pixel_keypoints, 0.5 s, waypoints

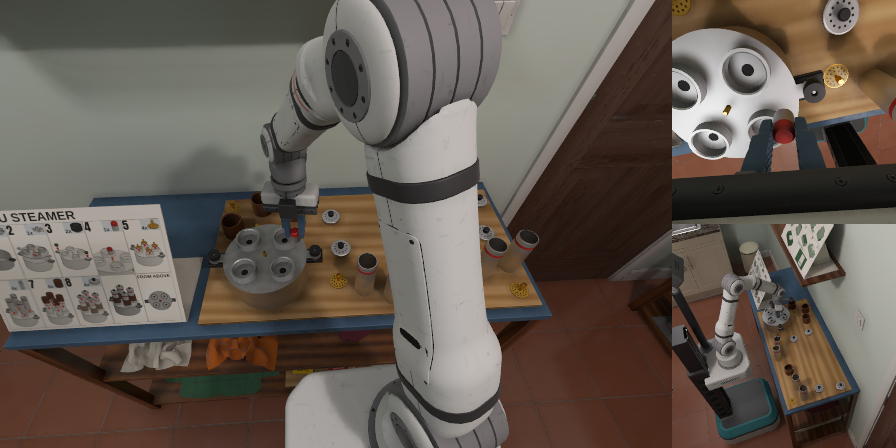R -93 17 715, 0 74 68, 100 6 -6, 20. Base. Camera 753, 0 -64 -77

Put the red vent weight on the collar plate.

R416463528421524522430524527 B500500500
